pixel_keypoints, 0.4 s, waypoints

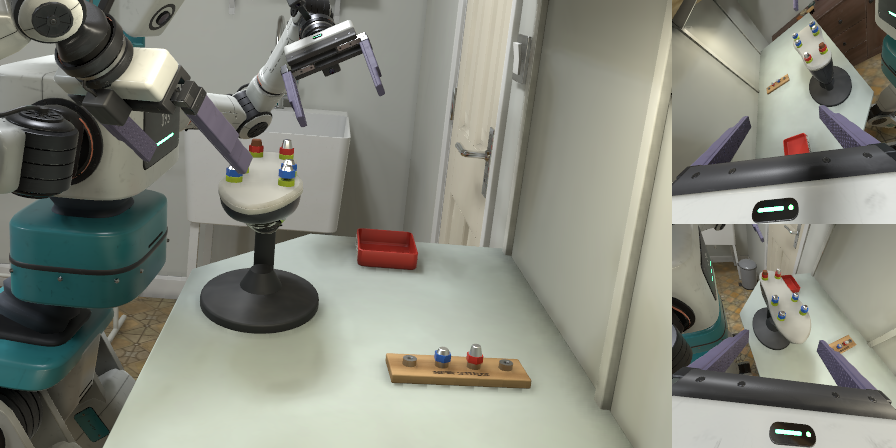R -166 -81 954, 37 47 80, 87 14 -47, 128. L 6 -203 1384, 20 75 -64, -93 36 12, 128. Base. Camera 450, 8 -96 -28

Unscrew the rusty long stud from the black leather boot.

R297301500 L483243475480347498514296471 B500500500
